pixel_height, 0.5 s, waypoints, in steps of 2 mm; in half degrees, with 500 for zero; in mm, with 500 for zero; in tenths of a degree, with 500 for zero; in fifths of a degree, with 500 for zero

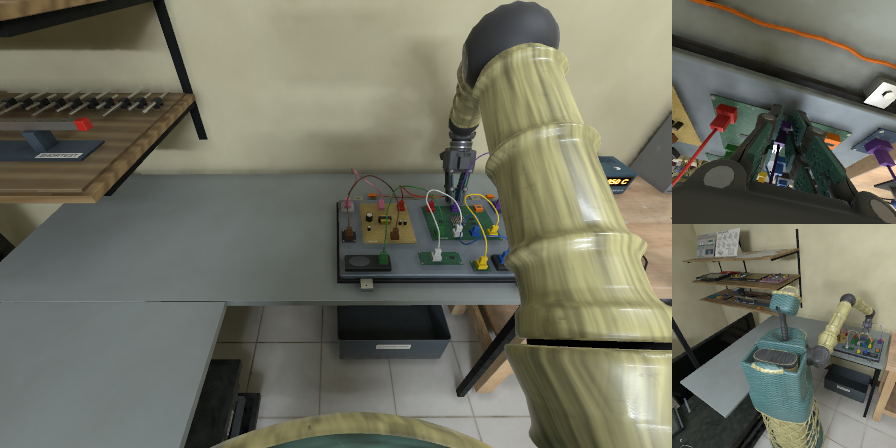R 374 567 745, 0 90 -43, 100 0 0, 15. Base. Head -12 42. Camera 1488, 0 67 74, 100 0 0

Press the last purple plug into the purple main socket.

R453197460500500500515 B500500500
